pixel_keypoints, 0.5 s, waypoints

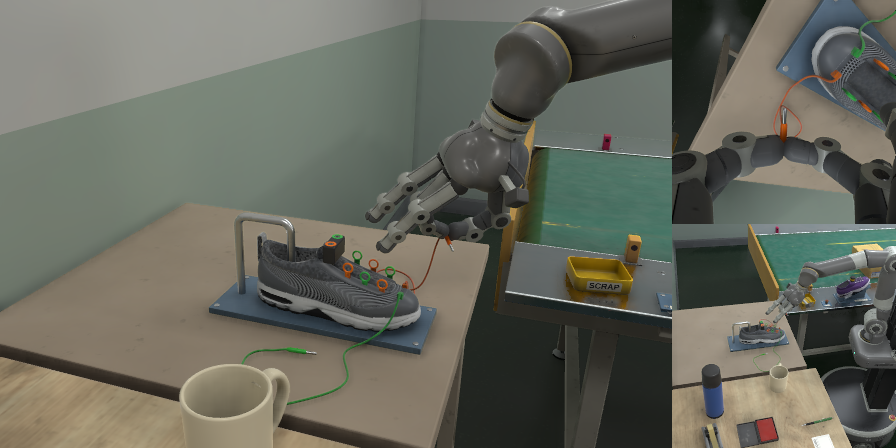R 154 16 866, -29 76 58, -94 -14 -30, 0, tips 0 -12 157, 30 95 176, 0 9 160, -30 99 175. Camera 452, 1 -93 -37

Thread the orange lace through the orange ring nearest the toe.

R631453444588534469572524470t500516488i500499500m500474480r500500500
